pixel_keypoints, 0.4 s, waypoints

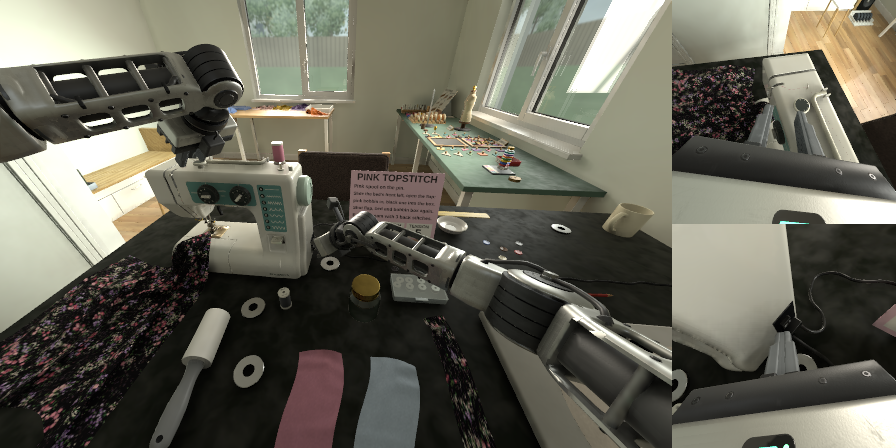R -50 61 646, -50 24 83, 74 -39 55, 0. L -301 -139 466, -62 32 72, 55 -48 69, 31. Base. Head 6 34. Camera 478, 0 -82 -57

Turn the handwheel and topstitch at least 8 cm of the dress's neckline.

R502514528477530520484524527 L307414355348440427318449459 B500500500 E500500
